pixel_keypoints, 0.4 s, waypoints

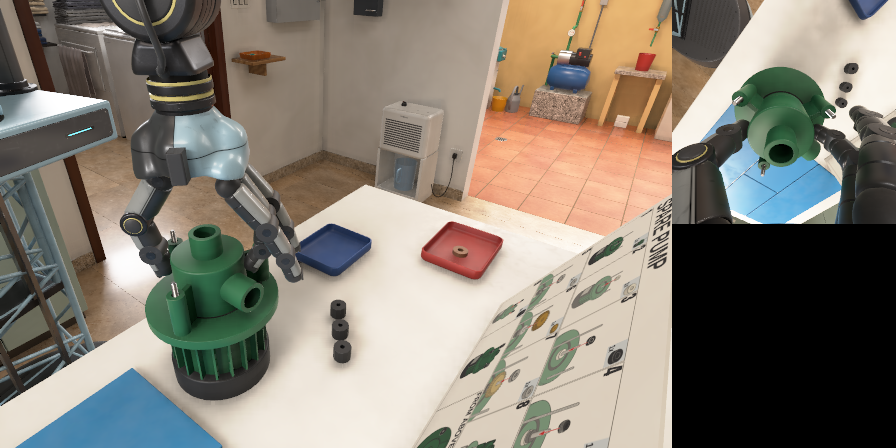R -147 39 494, 0 87 49, 100 -4 7, 79, tips 0 -56 176, 30 94 177, 0 46 178, -30 96 176. Base. Camera 467, 3 -86 -51

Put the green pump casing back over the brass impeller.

R357400496330547496419540498t500497501i500500500m500504500r500500500 B500500500
